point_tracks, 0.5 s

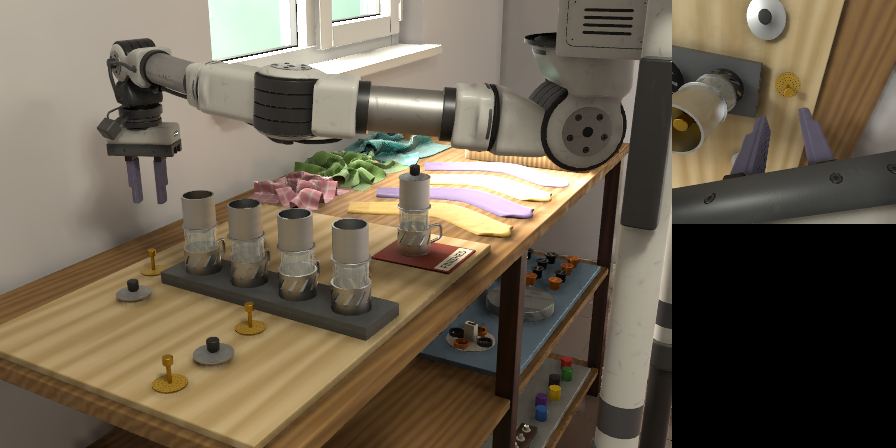R -312 -48 1321, 2 94 34, -99 -3 16, 31. Base. Camera 540, -2 -94 -33
0: (141.3, 124.0, 1.281)
1: (163.4, 194.9, 1.317)
2: (134.2, 194.0, 1.325)
base: (0.000, 0.000, 0.000)

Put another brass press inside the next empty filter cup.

0: (141.0, 154.1, 1.301)
1: (161.9, 223.6, 1.336)
2: (133.8, 221.9, 1.346)
